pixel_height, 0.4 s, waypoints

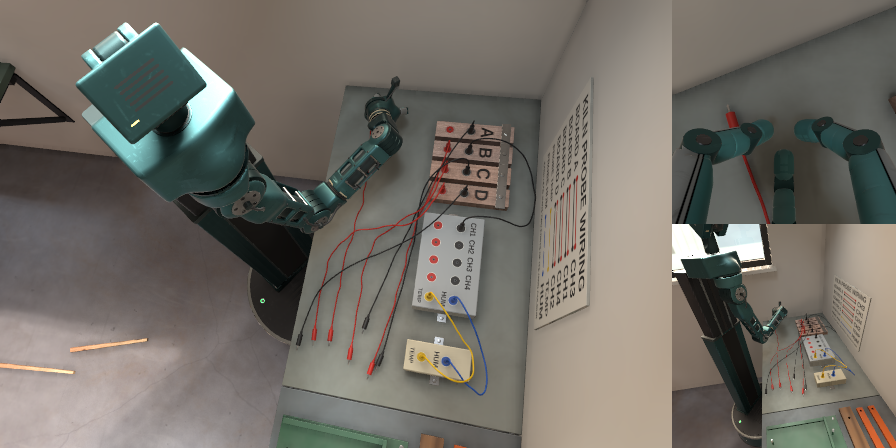R -4 1175 769, 22 80 56, 50 40 -77, 22, tips 0 -19 152, 17 10 152, -17 10 152. Base. Camera 1247, -13 93 34, 99 14 0

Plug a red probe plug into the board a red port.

R374111056529526537499i500500500m500500500 B500500500
